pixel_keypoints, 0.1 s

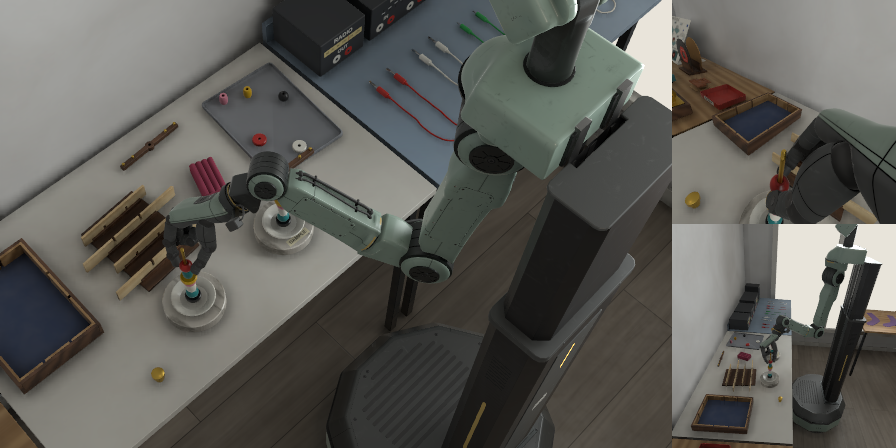R -289 73 1762, -21 83 51, -92 -34 18, 10, tips 20 34 149, 21 74 150, 9 54 76, -14 51 68. Base. Camera 1726, 2 -52 -85

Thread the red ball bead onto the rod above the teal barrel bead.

R358476500358560500341551500t500497501i499508502m500500502r500501500 B500500500
